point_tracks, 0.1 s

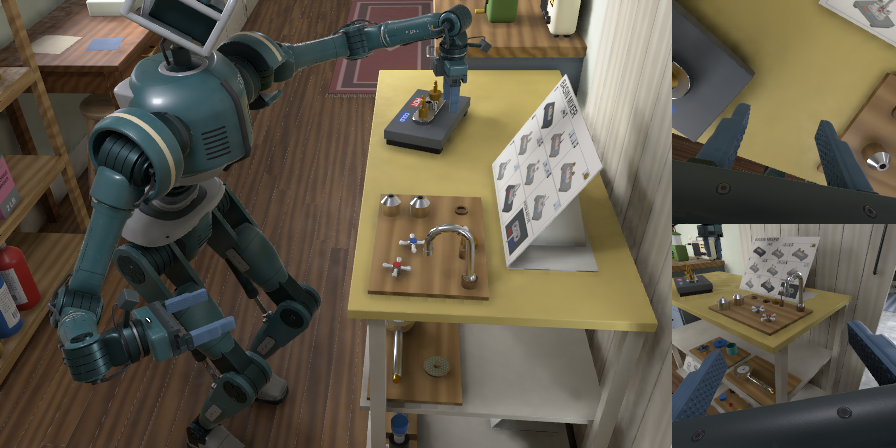R -207 144 1105, 84 -30 45, 53 29 -80, 110. L 289 -310 1660, 5 79 61, 9 60 -79, 60. Base. Camera 952, -5 -80 -60
0: (142.7, 335.2, 1.051)
1: (198.3, 294.1, 1.157)
2: (227.4, 324.5, 1.053)
10: (452.2, 55.4, 1.587)
11: (453.1, 107.7, 1.629)
12: (445.8, 93.3, 1.692)
base: (0.000, 0.000, 0.000)

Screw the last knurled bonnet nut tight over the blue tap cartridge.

0: (142.7, 335.3, 1.051)
1: (198.3, 294.2, 1.157)
2: (227.4, 324.6, 1.053)
10: (455.4, 68.3, 1.551)
11: (458.3, 121.3, 1.591)
12: (447.0, 106.7, 1.654)
